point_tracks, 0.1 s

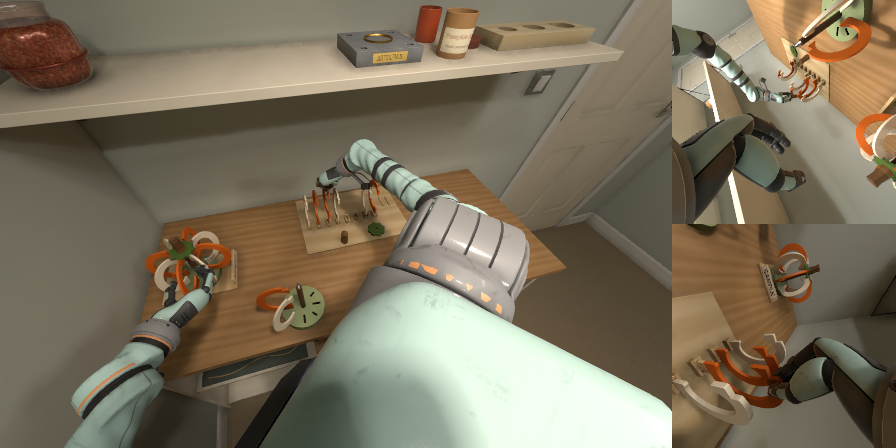R -34 -125 865, -13 23 96, -96 20 -18, 2, tips 13 29 105, 18 43 106, 4 44 106. L -293 109 493, -55 -44 71, -82 42 -38, 35, tips 12 -15 104, 18 -63 105, 3 -63 105. Base. Head -57 49. Camera 750, 0 -65 -76
0: (328.8, 172.1, 0.749)
1: (328.0, 186.3, 0.867)
2: (322.0, 187.4, 0.863)
3: (0.013, 0.029, 0.105)
4: (0.018, 0.043, 0.106)
5: (0.004, 0.044, 0.106)
10: (195.9, 322.3, 0.408)
11: (171.0, 285.7, 0.482)
12: (200.6, 271.5, 0.503)
13: (0.012, -0.015, 0.104)
14: (0.018, -0.063, 0.105)
15: (0.003, -0.063, 0.105)
base: (0.000, 0.000, 0.000)
head: (-0.994, 0.855)

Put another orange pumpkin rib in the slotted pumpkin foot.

0: (329.3, 173.3, 0.742)
1: (328.2, 187.5, 0.860)
2: (322.6, 188.5, 0.856)
3: (0.014, 0.041, 0.102)
4: (0.018, 0.039, 0.104)
5: (0.004, 0.040, 0.105)
10: (195.8, 322.4, 0.407)
11: (170.9, 285.8, 0.482)
12: (200.7, 271.6, 0.503)
